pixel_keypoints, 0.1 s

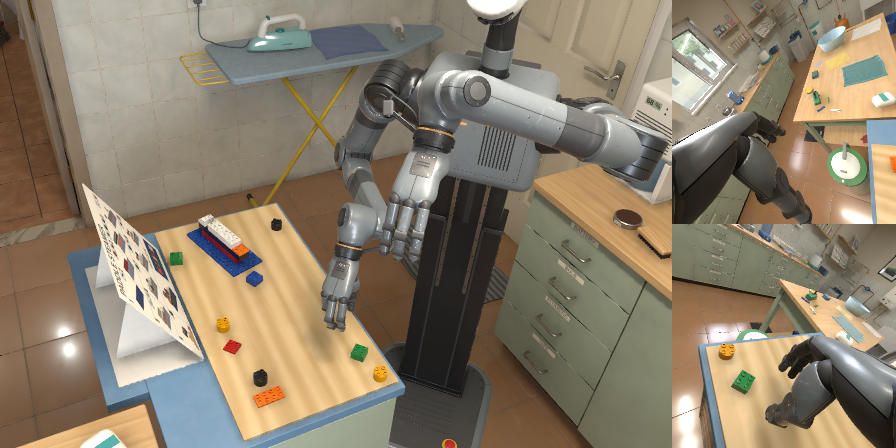R 20 209 1495, 3 81 59, -43 54 -72, 51, tips 17 13 124, 27 80 125, 6 80 125, -13 40 66. L 107 8 1057, -5 79 62, 35 -56 75, 96, tips 17 13 122, 29 -106 123, 6 -107 125, -18 -107 121. Camera 1191, 5 -79 -62

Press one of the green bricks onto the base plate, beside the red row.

R516596495524638497511671493t500500500i500500500m500500499r500501499 L574413500574477500555537500
